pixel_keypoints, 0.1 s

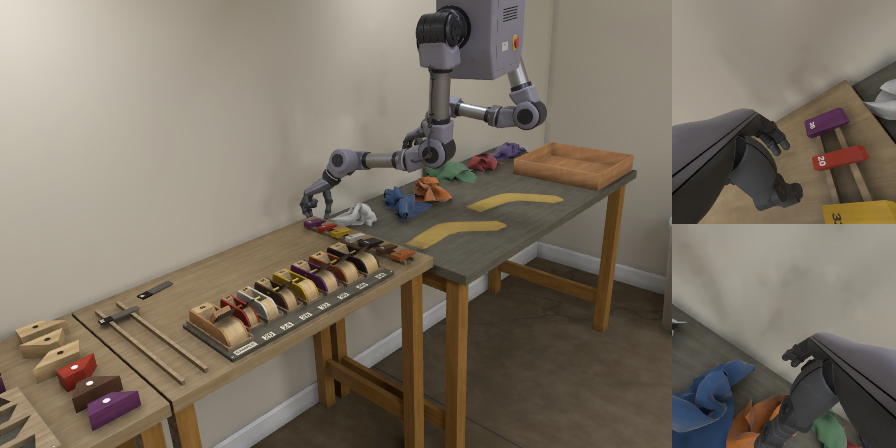R 307 -263 2328, 7 85 52, -61 -37 70, 96, tips 15 -12 123, 26 105 124, 5 106 125, -16 106 122, -40 102 103. L -63 -33 2059, 0 97 24, 89 11 -44, 48, tips 15 -16 124, 23 -78 125, 5 -79 125, -11 -40 67, -27 -38 59. Base. Camera 1698, -6 -92 -39

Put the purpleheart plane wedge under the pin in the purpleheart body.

R577355500t500500500 L476431510484483514470479515t499500501i500500500m500500500r500500499l500500500 B500500500
